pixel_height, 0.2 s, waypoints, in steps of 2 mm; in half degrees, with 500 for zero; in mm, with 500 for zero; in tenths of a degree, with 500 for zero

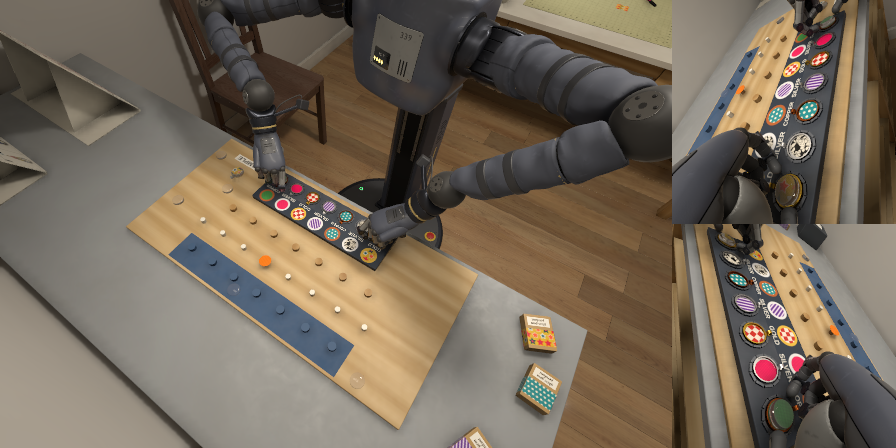R -145 739 617, 0 100 1, 19 0 -98, 23, tips 17 20 107, 17 73 108, 6 44 67, -10 42 59, -22 41 54. L 114 740 440, 0 100 0, 100 0 9, 23, tips 16 -20 107, 16 -73 108, 6 -44 67, -10 -42 58, -22 -41 52. Base. Camera 1582, 0 84 54, 100 -1 0

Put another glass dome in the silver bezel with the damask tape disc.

R280180421500500500501t500500500i500501500m500500506r500498506l501499504 L380237422500500500501t500501499i500499500m500500506r500503504l501501506 B500500500
